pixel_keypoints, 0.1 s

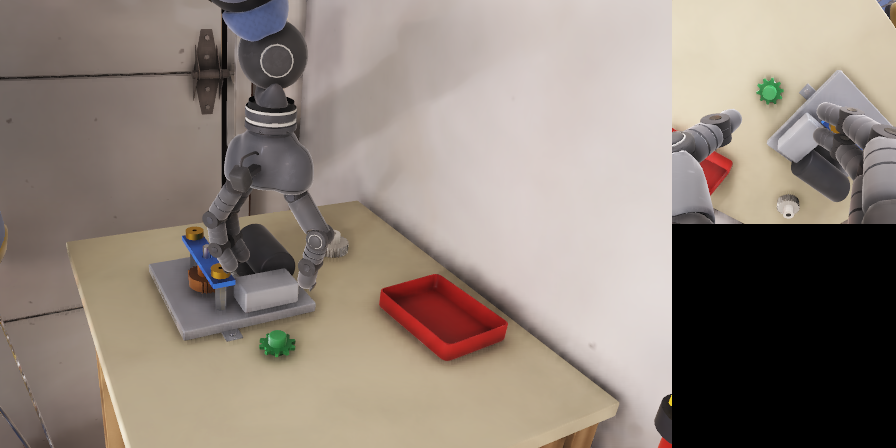R -90 49 803, -8 90 43, -91 -24 33, 82, tips 0 -59 177, 15 45 178, -15 45 178. Camera 1371, 8 -90 -43

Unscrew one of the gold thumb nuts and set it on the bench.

R423420511441566502399530519t500510500i500488500m500488500
